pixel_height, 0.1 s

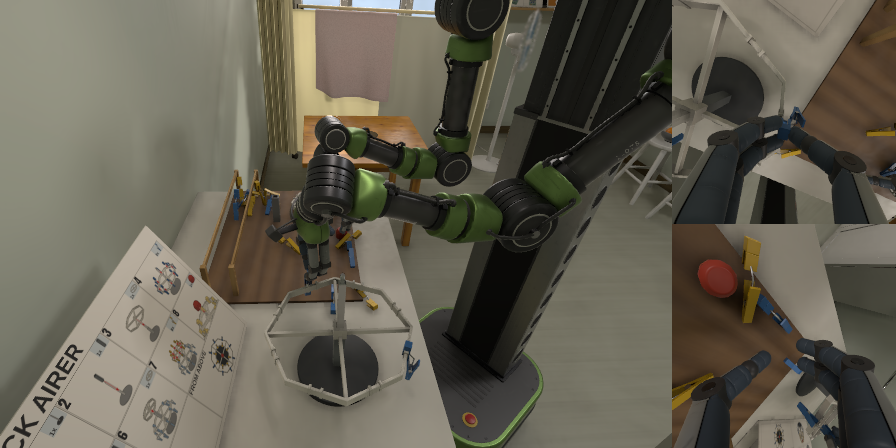R 20 570 774, 33 80 -50, 74 -54 -39, 28, tips 0 -23 146, 12 22 147, -12 22 147. L -35 504 548, 0 100 0, -45 0 89, 4, tips 0 12 145, 12 -10 146, -12 -7 146. Base. Camera 662, 2 58 81, 100 -3 0

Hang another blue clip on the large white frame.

R342232085516473521499t500500500i500500500m500500500 L310267158500500500496t500493497i500509496m500502499 B500500500
